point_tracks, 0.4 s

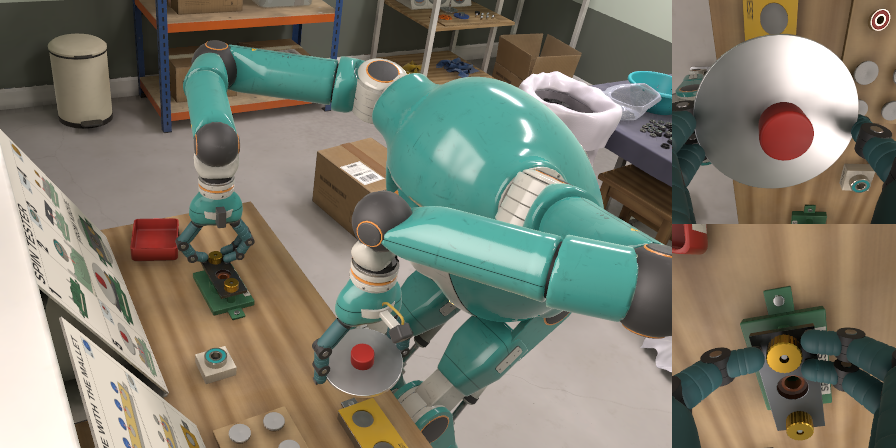R -217 65 1206, -11 82 56, 93 -11 35, 24, tips 0 -22 129, 12 19 130, -12 19 131. L 31 189 919, -10 82 56, -88 18 -43, 93, tips 0 58 146, 12 -54 147, -12 -51 147. Base. Camera 797, 10 -82 -56
0: (215.1, 203.0, 1.139)
1: (202.0, 260.6, 1.198)
2: (226.5, 257.3, 1.214)
3: (0.000, -0.022, 0.129)
4: (0.012, 0.019, 0.130)
5: (-0.012, 0.019, 0.131)
10: (368.9, 294.3, 0.852)
11: (320.7, 372.5, 0.895)
12: (392.2, 350.0, 0.943)
13: (0.000, 0.058, 0.146)
14: (0.012, -0.054, 0.147)
15: (-0.012, -0.051, 0.147)
base: (0.000, 0.000, 0.000)

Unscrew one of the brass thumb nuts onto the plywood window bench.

0: (215.4, 203.3, 1.139)
1: (205.2, 253.9, 1.216)
2: (223.6, 264.4, 1.197)
3: (0.000, -0.021, 0.129)
4: (0.012, 0.020, 0.130)
5: (-0.012, 0.020, 0.131)
10: (369.0, 293.9, 0.852)
11: (325.9, 370.6, 0.898)
12: (387.9, 351.1, 0.940)
13: (0.000, 0.040, 0.147)
14: (0.012, -0.040, 0.148)
15: (-0.012, -0.044, 0.147)
